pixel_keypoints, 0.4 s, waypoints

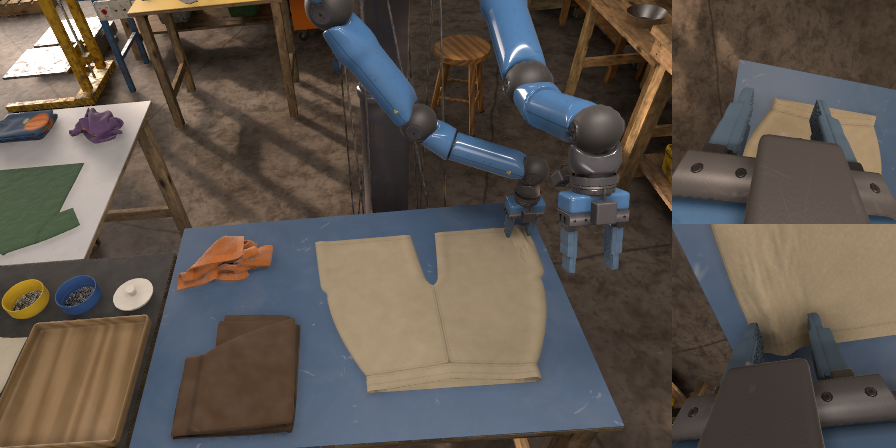R 524 19 1433, 8 70 71, -100 8 3, 48. L 430 65 841, 9 96 26, -100 9 3, 60. Base. Camera 1911, -8 -70 -71

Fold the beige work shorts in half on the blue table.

R684465502685509502668511502 L754453500 B500500500
